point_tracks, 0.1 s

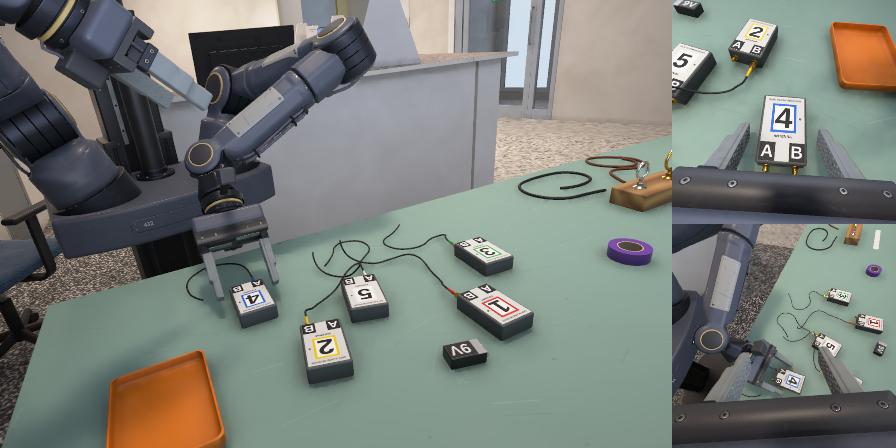R -182 -147 481, 55 35 76, 75 20 -63, 74. L -137 92 638, 35 87 -34, -91 24 -33, 74. Camera 362, -9 -91 -40
0: (71.6, 21.3, 0.390)
1: (158.7, 95.3, 0.511)
2: (200.5, 96.0, 0.451)
10: (225.5, 215.4, 0.679)
11: (215.0, 292.0, 0.622)
12: (275.5, 274.3, 0.654)

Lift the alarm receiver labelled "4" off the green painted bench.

0: (71.3, 21.3, 0.390)
1: (158.4, 95.3, 0.511)
2: (200.2, 96.0, 0.451)
10: (227.1, 223.1, 0.679)
11: (216.7, 300.3, 0.623)
12: (277.1, 282.3, 0.654)
